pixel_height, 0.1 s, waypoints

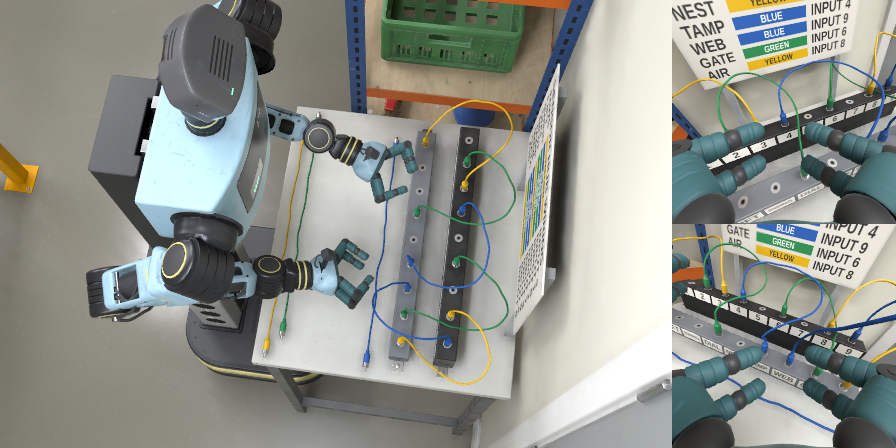R -1 1718 498, 94 31 12, 19 -21 -96, 36, tips 19 -26 111, 19 26 110, -19 26 110, -19 -26 111. L 90 1683 682, 88 25 -39, -44 17 -88, 34, tips 19 25 110, 19 -25 109, -19 -25 110, -19 25 110. Base. Camera 1849, -4 94 33, 100 4 0

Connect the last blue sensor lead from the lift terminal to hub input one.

R367299133479458528515t500492507i500508507m500508507r500492507 L400168139533532526513t500506506i500493506m500493506r500507506 B501500500
